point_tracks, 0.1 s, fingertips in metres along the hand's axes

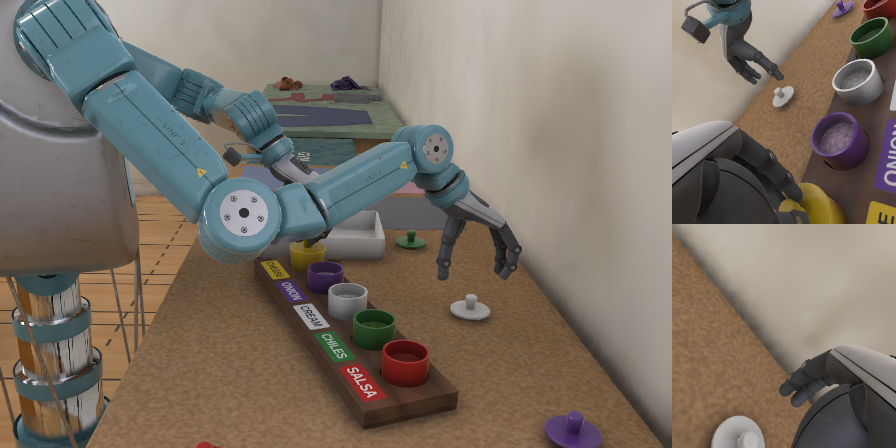R 211 71 999, -3 95 32, 97 -5 23, 80, tips 15 -1 124, 22 94 125, 4 94 126. L -49 20 1105, -3 95 32, -97 -10 21, 9, tips 15 -34 124, 21 -56 125, 4 -59 125. Base. Camera 458, 3 -95 -32
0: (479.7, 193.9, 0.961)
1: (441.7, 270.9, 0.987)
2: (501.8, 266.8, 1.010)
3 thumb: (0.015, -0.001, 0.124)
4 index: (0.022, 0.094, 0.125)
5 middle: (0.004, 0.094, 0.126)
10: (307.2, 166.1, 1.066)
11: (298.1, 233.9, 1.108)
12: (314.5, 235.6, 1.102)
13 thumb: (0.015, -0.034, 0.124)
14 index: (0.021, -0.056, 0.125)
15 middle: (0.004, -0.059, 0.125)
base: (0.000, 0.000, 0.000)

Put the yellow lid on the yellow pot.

0: (479.9, 193.9, 0.961)
1: (441.8, 270.9, 0.987)
2: (501.9, 266.8, 1.010)
4 index: (0.021, 0.094, 0.125)
10: (307.2, 166.6, 1.067)
11: (298.0, 234.3, 1.108)
12: (314.4, 236.1, 1.102)
13 thumb: (0.015, -0.033, 0.124)
